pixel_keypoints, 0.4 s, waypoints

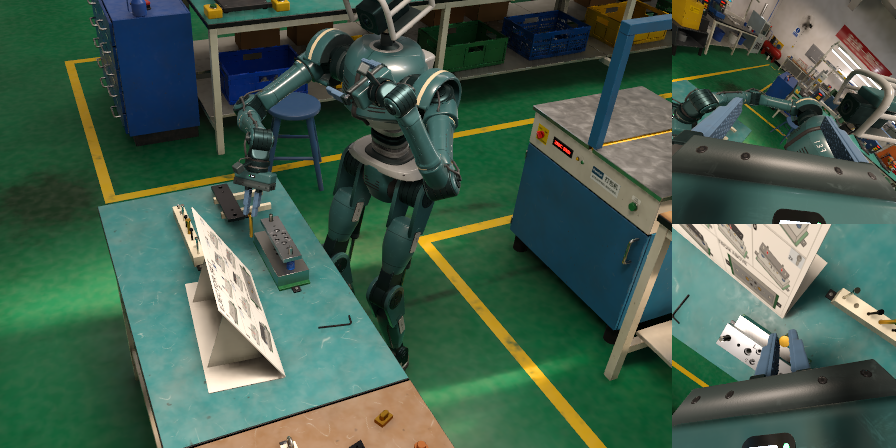R -244 -36 2034, -17 96 24, -93 -23 27, 15. L 32 -373 1811, -57 -41 71, 74 -64 22, 110. Base. Camera 1367, 4 -81 -59

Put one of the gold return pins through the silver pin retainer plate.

R451418490451481491444479488 L540299500 B500500500
